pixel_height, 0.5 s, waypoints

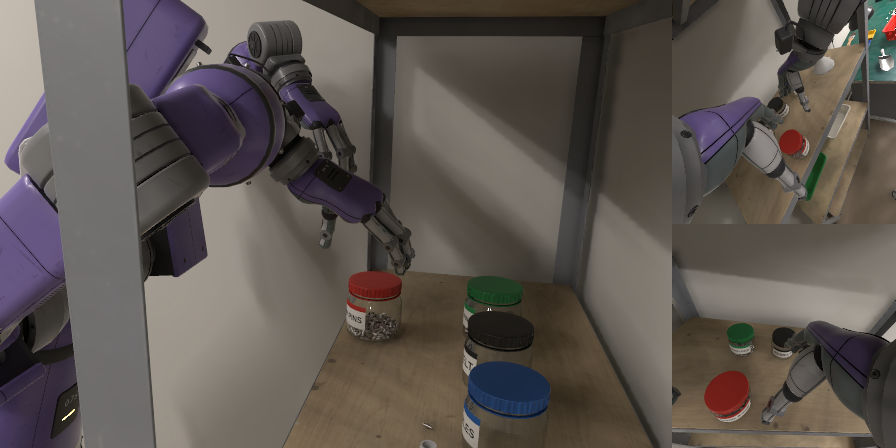R 41 218 706, 21 90 37, 88 -1 -47, 96, tips 15 -12 123, 21 106 124, 4 106 125, -13 107 122. L -38 149 855, 0 100 1, -68 0 73, 96, tips 15 12 123, 21 -106 124, 4 -106 125, -13 -107 122. Camera 386, 0 26 97, 100 -2 0

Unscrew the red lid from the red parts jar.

R349287095562523458500t500500500i500500500 L346238146499542501500
